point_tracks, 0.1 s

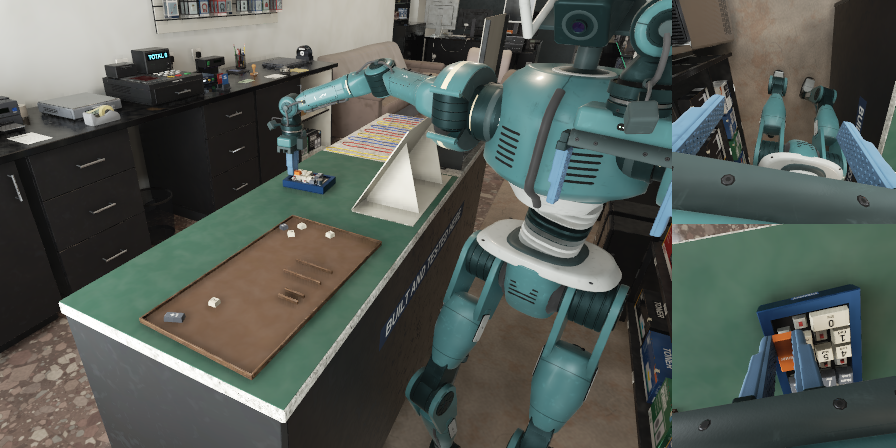R -139 -176 1434, -2 88 48, 39 -43 81, 17. L 334 -20 552, -2 88 48, -72 -35 61, 110. Base. Camera 1440, 2 -88 -48
0: (291.1, 132.6, 1.376)
1: (289.4, 170.6, 1.419)
2: (294.7, 166.8, 1.449)
10: (635.6, 111.1, 0.495)
11: (549.9, 191.4, 0.592)
12: (663.2, 225.2, 0.513)
base: (0.000, 0.000, 0.000)

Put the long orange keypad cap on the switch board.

0: (290.0, 134.4, 1.380)
1: (289.1, 171.8, 1.426)
2: (293.0, 168.9, 1.449)
